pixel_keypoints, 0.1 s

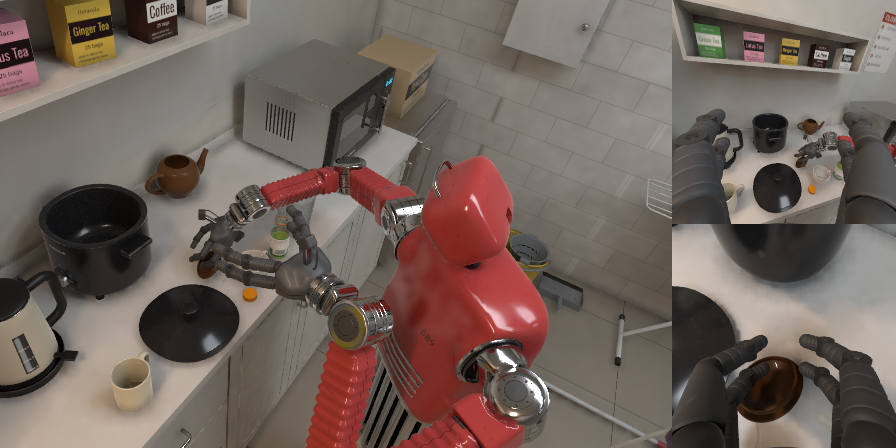R -383 85 1411, -70 59 40, -14 -66 74, 34, tips 18 -25 147, 18 25 146, -18 25 146, -18 -25 147. L -129 24 841, -70 -49 52, 72 -42 56, 126, tips 18 74 147, 18 -74 147, -18 -74 147, -18 74 147. Camera 1080, 16 -75 -64

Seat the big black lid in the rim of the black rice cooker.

R390504499363554496364530501t500498500i500502501m500502501r500498500 L470578500
